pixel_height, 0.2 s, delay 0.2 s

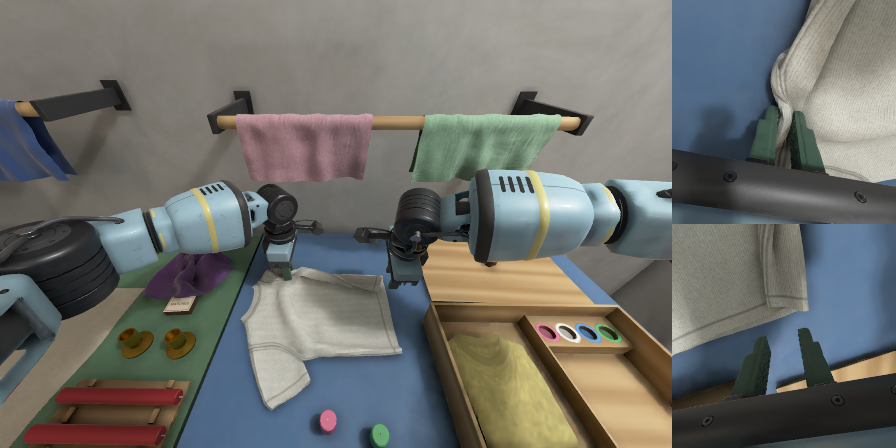R 130 414 334, 0 98 21, 2 -21 98, 29. L -126 464 388, 0 100 -5, -1 -5 -100, 14. Base. Head 0 38. Camera 482, 0 61 79, 100 0 0

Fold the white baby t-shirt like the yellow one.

R391276067 L287273015500500500494 B500500500 E500500
